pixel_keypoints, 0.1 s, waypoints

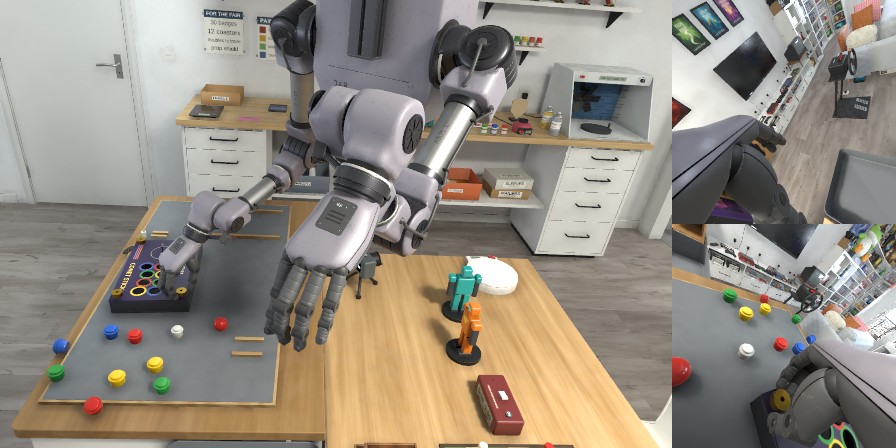R -392 168 1237, -7 87 49, -69 32 -65, 29, tips 15 25 124, 22 69 125, 5 69 125, -11 40 65, -27 38 58. L -29 93 573, -7 87 49, 58 -36 73, 96, tips 15 12 123, 26 -105 124, 5 -106 125, -16 -106 122, -40 -102 103. Base. Camera 1723, 7 -87 -48

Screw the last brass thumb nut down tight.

R342537500351590500341604498t500501500i500501500m500500500r500500501l500500500 L480482500 B500500500
